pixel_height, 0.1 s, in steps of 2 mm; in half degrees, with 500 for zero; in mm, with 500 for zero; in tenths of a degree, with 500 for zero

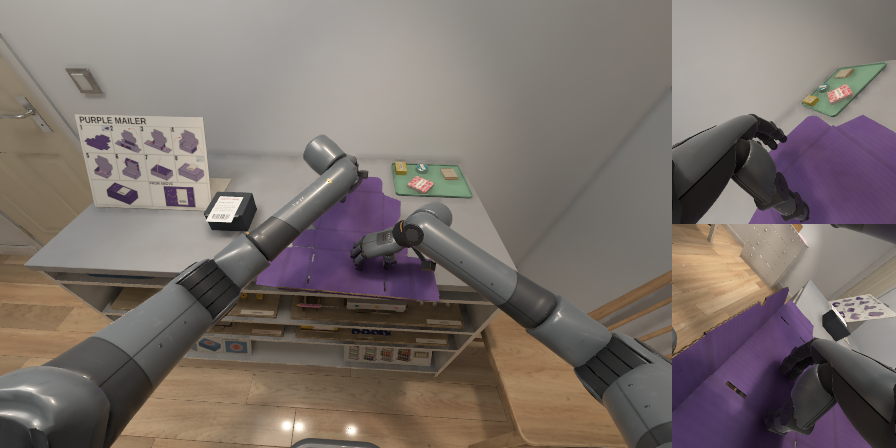R 102 580 417, 2 99 15, -99 0 11, 56, tips 17 11 124, 27 82 124, 6 83 124, -16 83 121. L 34 460 620, 8 98 17, -28 18 -94, 86, tips 17 4 124, 28 -98 125, 6 -98 125, -17 -98 121. Base. Camera 1451, 0 71 70, 100 0 0

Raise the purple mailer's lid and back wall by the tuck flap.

R372267429499500497503t500500500i500505500m500500500r500500500 L346180487500500500501t500501499i500500500m500500500r500499500 B500500500
